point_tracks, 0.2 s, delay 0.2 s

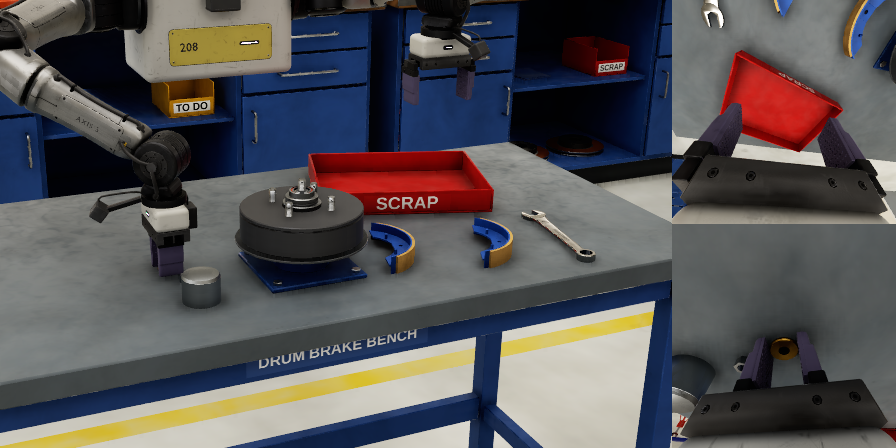R -268 61 1684, -1 93 36, -40 -34 85, 33. L 178 -228 1855, -1 93 36, -91 14 -39, 94. Base. Camera 682, 1 -93 -36
0: (162.7, 190.2, 1.641)
1: (170.7, 267.7, 1.662)
2: (161.9, 255.5, 1.707)
10: (440.3, 23.9, 1.812)
11: (407.9, 95.5, 1.833)
12: (465.0, 89.8, 1.877)
base: (0.000, 0.000, 0.000)

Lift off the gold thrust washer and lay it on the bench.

0: (162.9, 190.4, 1.641)
1: (171.8, 269.3, 1.657)
2: (161.0, 254.4, 1.712)
10: (440.3, 23.8, 1.811)
11: (407.9, 95.4, 1.833)
12: (465.1, 89.7, 1.877)
